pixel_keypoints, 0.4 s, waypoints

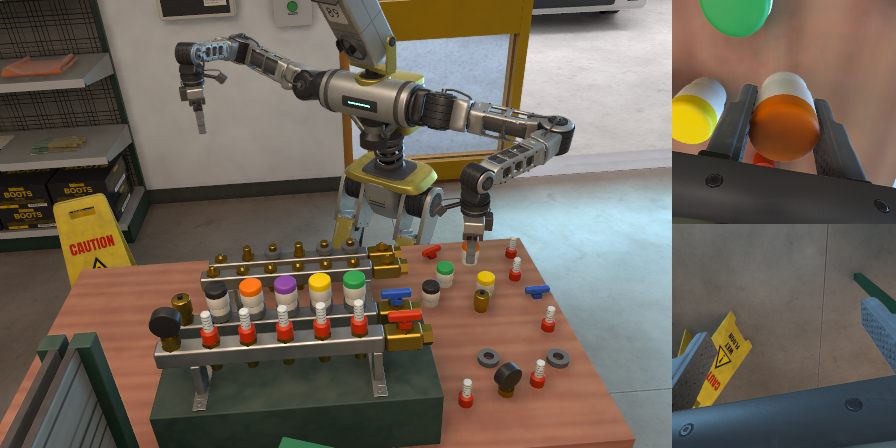R -409 -309 1739, 5 84 54, 24 51 -82, 110. L 332 71 1414, 5 84 54, 20 -54 82, 40. Base. Camera 1759, -5 -84 -54

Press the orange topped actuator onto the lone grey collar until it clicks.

R358290500 L610445475607501474607518479 B500500500
